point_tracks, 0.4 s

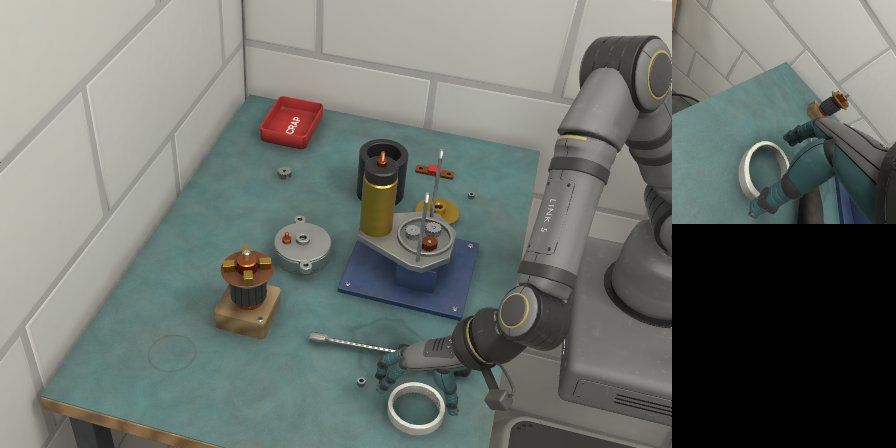R 105 223 1069, -7 75 66, -93 -29 22, 81, tips 12 -8 104, 17 87 105, 3 88 105. Base. Camera 901, 4 -75 -66
0: (430.5, 334.4, 0.989)
1: (454.0, 408.7, 1.058)
2: (379.7, 382.5, 1.080)
3: (0.012, -0.008, 0.104)
4: (0.017, 0.087, 0.105)
5: (0.003, 0.088, 0.105)
base: (0.000, 0.000, 0.000)

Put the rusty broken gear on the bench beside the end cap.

0: (436.8, 267.3, 0.988)
1: (448.9, 340.2, 1.061)
2: (398.2, 328.2, 1.071)
3: (0.013, 0.013, 0.105)
4: (0.017, 0.068, 0.106)
5: (0.003, 0.068, 0.105)
